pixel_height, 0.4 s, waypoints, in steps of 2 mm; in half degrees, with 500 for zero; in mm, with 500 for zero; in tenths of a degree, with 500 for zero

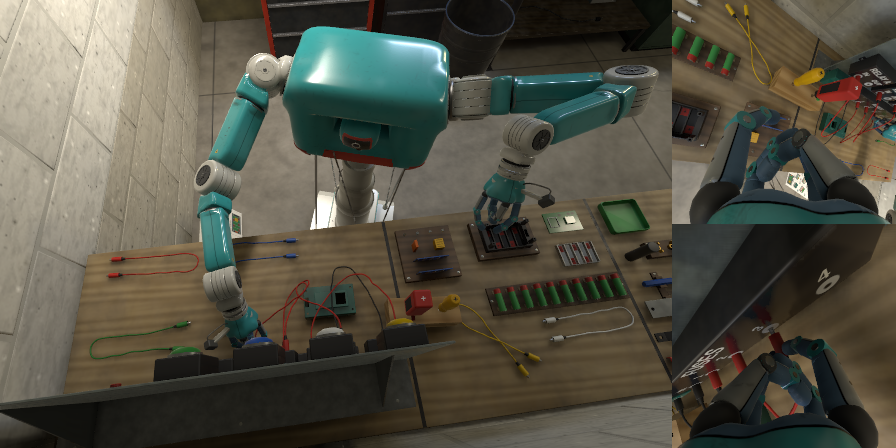R -200 932 81, 21 80 -56, -17 60 78, 0, tips 0 22 80, 6 0 120, 0 -7 98, -15 0 125. L 362 720 326, -13 80 -59, -17 -60 -78, 0, tips 0 -22 80, 15 0 123, 0 8 98, -15 0 123. Base. Camera 1860, 1 91 42, 100 -1 0

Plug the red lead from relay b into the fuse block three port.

R252348464t500501505i485500490m500490489r517500492 L489226570t500498505i500500500m500509489r500500499 B500500500
